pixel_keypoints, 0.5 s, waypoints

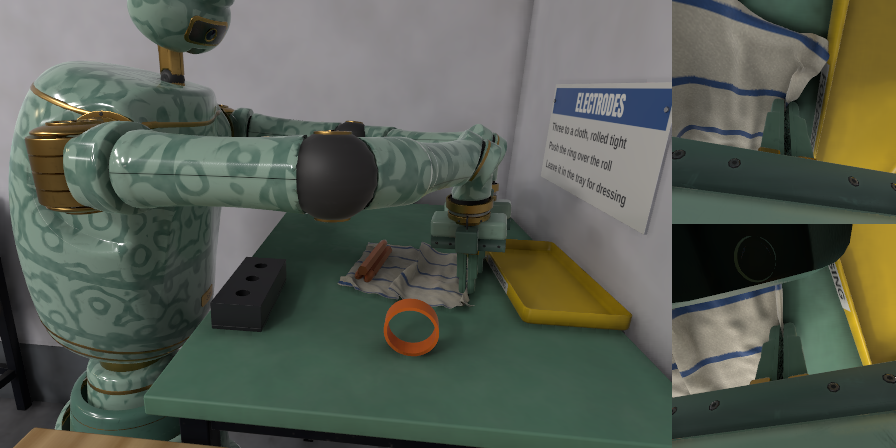R 217 100 732, 9 93 37, 94 5 -34, 2. L 256 76 813, 2 98 19, 94 4 -33, 3. Base. Camera 1184, 3 -95 -30

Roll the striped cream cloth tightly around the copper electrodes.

R629475496622575496633576498 L638452497641550498631548496 B500500500
